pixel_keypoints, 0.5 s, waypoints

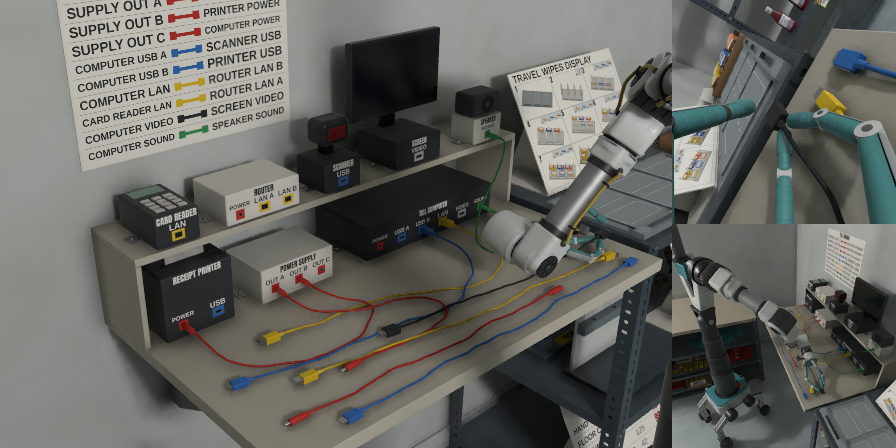R 538 29 1679, 76 2 65, -24 94 24, 25, tips 0 -38 200, 8 5 199, -8 5 200. Base. Camera 1621, -1 -91 -42

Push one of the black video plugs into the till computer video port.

R722523499758507498753533498t500499500i499500500m500500500 B500500500
